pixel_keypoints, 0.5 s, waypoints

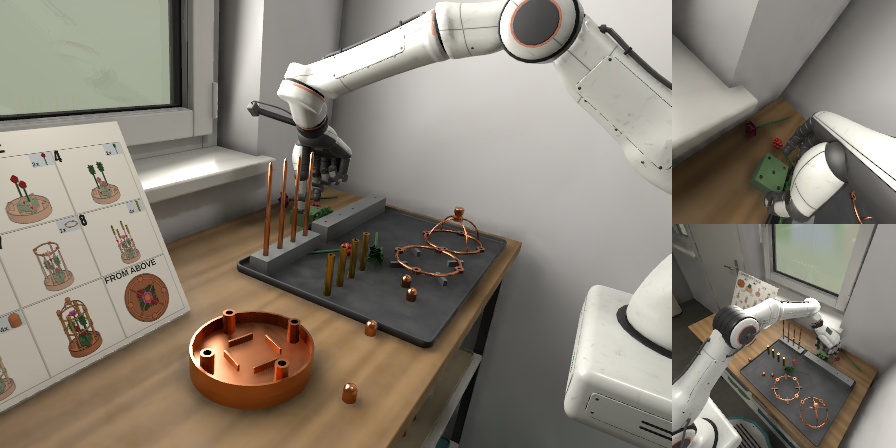R -61 -58 1104, -11 93 36, 33 -31 89, 47, tips 21 19 177, 21 113 178, 9 62 106, -14 57 94, -30 56 85. Base. Camera 412, 11 -93 -36

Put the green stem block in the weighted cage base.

R476401510465482507476469512t500500500i501500500m500500500r500500500l501499500 B500500500
